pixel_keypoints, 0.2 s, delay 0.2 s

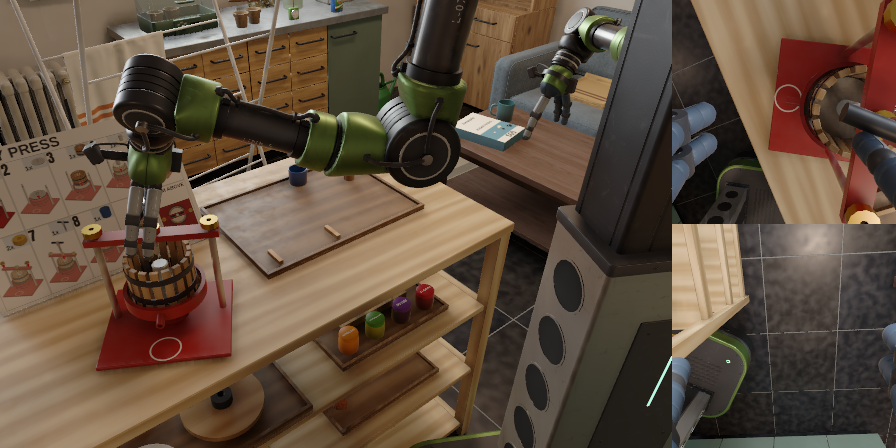R 519 -244 1352, -3 80 60, 77 -37 52, 126, tips 0 -75 146, 12 74 147, -12 74 147. L -285 8 812, -22 87 44, -18 -48 86, 93, tips 0 56 145, 12 -54 147, -12 -54 147. Base. Camera 718, 0 -83 -56

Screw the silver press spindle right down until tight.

R719283500689365500722341500 L290386531291472525280522533t500498500i500500500m500500500 B500500500
